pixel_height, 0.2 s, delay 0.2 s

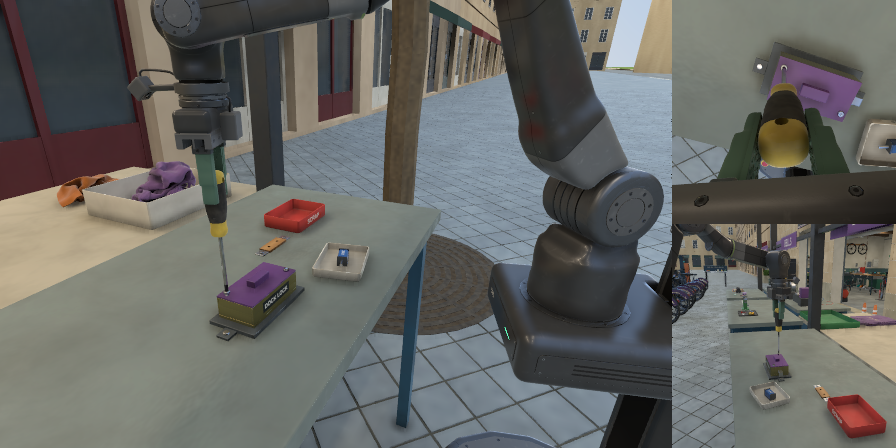R -177 175 553, 1 100 0, 4 0 100, 31. Base. Camera 404, 0 38 93, 100 0 0

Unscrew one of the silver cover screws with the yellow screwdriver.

R214187233500516500469 B500500500
